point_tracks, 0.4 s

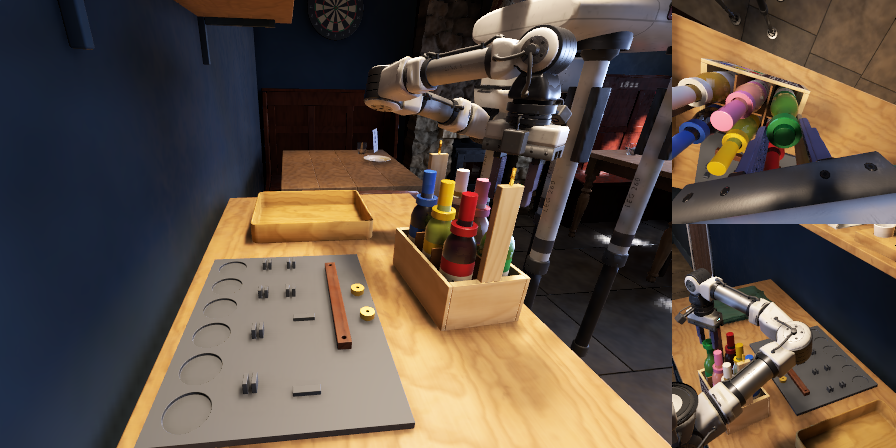R 302 -51 591, -3 92 40, 66 32 -68, 43. Base. Camera 427, 2 -92 -40
0: (525.8, 122.9, 0.543)
1: (490.6, 189.5, 0.612)
2: (527.2, 198.9, 0.569)
base: (0.000, 0.000, 0.000)

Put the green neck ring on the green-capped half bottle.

0: (518.6, 150.0, 0.561)
1: (487.3, 212.3, 0.628)
2: (518.0, 221.7, 0.590)
